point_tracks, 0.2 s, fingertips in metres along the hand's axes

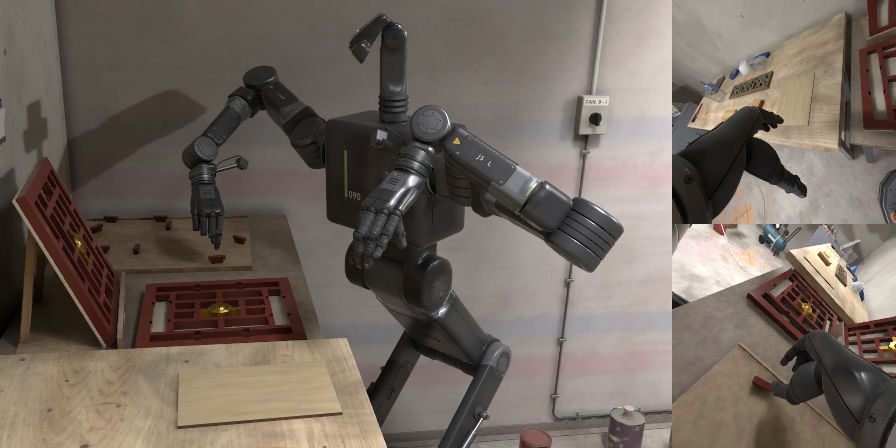R -291 42 1777, -1 96 29, 30 28 -91, 16, tips 15 25 125, 15 69 125, 6 43 74, -10 40 66, -21 40 60. L 75 44 1253, -2 95 30, 70 -20 69, 96, tips 15 12 123, 21 -106 124, 4 -106 125, -13 -107 122, -28 -104 102. Base. Camera 1497, 2 -95 -30
0: (212.5, 192.3, 1.741)
1: (213.1, 238.2, 1.793)
2: (215.5, 242.7, 1.760)
3 thumb: (0.015, 0.025, 0.125)
4 index: (0.015, 0.069, 0.125)
5 middle: (0.006, 0.043, 0.074)
6 ring: (-0.010, 0.040, 0.066)
7 little: (-0.021, 0.040, 0.060)
10: (381.6, 180.4, 1.217)
11: (400.6, 241.4, 1.293)
12: (355.7, 256.8, 1.213)
13 thumb: (0.015, 0.012, 0.123)
14 index: (0.021, -0.106, 0.124)
15 middle: (0.004, -0.106, 0.125)
16 ring: (-0.013, -0.107, 0.122)
17 little: (-0.028, -0.104, 0.102)
base: (0.000, 0.000, 0.000)

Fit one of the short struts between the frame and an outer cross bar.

0: (214.3, 198.8, 1.763)
1: (214.4, 243.7, 1.816)
2: (216.9, 248.5, 1.783)
10: (381.3, 180.3, 1.217)
11: (400.4, 241.4, 1.293)
12: (355.6, 256.8, 1.213)
